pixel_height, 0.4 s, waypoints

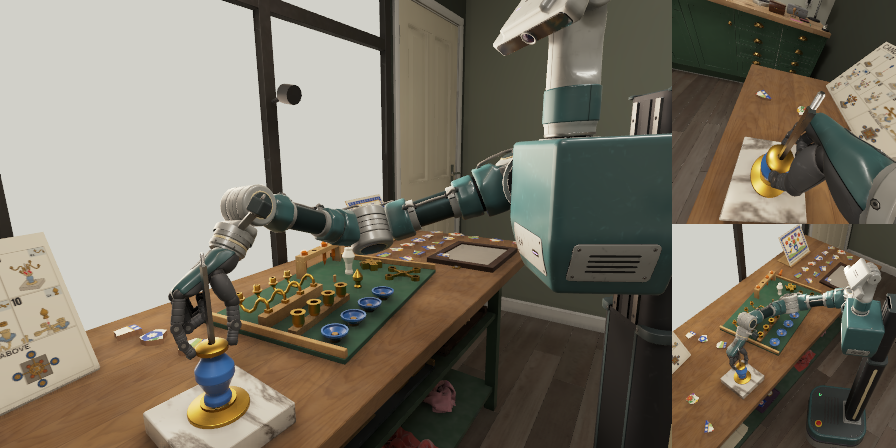R -192 260 487, 20 94 -29, -84 1 -53, 28, tips 15 16 124, 15 74 125, 6 45 62, -10 43 56, -22 42 51. Base. Camera 399, -1 19 98, 100 4 0

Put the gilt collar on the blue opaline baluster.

R209343138500500500510t500493500i500509500m500500504r500500502l501500500 B500500500
